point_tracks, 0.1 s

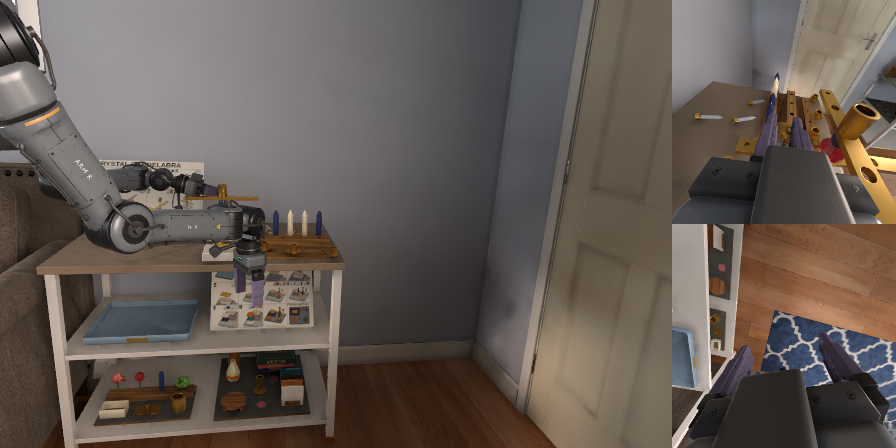R -236 191 1194, -5 97 24, 59 22 -78, 94. L -400 -108 1559, 95 22 22, 16 25 -95, 21. Base. Camera 1225, 5 -97 -24
0: (247.6, 251.2, 1.165)
1: (238.8, 286.4, 1.239)
2: (257.1, 301.1, 1.150)
10: (186.8, 184.4, 1.533)
11: (221.2, 193.5, 1.539)
12: (222.2, 191.4, 1.579)
base: (0.000, 0.000, 0.000)

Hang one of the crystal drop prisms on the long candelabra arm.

0: (247.7, 251.2, 1.165)
1: (238.9, 286.4, 1.239)
2: (257.2, 301.1, 1.150)
10: (187.1, 191.5, 1.539)
11: (221.4, 200.3, 1.550)
12: (222.2, 198.5, 1.580)
